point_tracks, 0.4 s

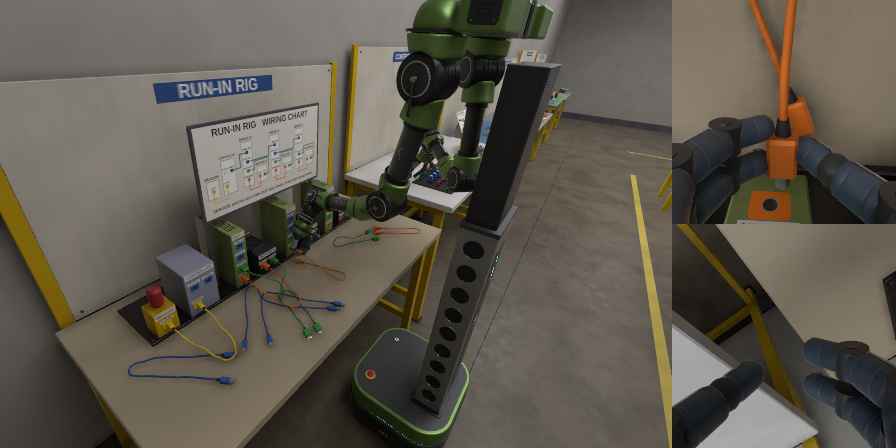R 391 -252 1674, -42 68 60, -84 -3 -55, 23, tips 0 -21 146, 12 20 147, -12 19 146. L -148 114 1365, -13 82 56, -62 37 -69, 12, tips 0 14 145, 12 -15 147, -12 -14 146. Base. Camera 843, 5 -87 -50
0: (425.6, 154.6, 1.601)
1: (414.7, 174.0, 1.686)
2: (408.8, 173.1, 1.662)
3: (0.000, -0.021, 0.146)
4: (0.012, 0.020, 0.147)
5: (-0.012, 0.019, 0.146)
10: (301.5, 226.9, 1.298)
11: (296.6, 252.0, 1.354)
12: (301.9, 248.8, 1.376)
13: (0.000, 0.014, 0.145)
14: (0.012, -0.015, 0.147)
15: (-0.012, -0.014, 0.146)
base: (0.000, 0.000, 0.000)

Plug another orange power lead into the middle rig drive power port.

0: (425.8, 154.6, 1.601)
1: (414.8, 174.0, 1.685)
2: (408.9, 173.1, 1.662)
5: (-0.012, 0.020, 0.146)
10: (301.2, 226.7, 1.300)
11: (297.2, 251.1, 1.360)
12: (300.6, 249.1, 1.374)
13: (0.000, 0.004, 0.141)
14: (0.012, -0.005, 0.143)
15: (-0.012, -0.004, 0.142)
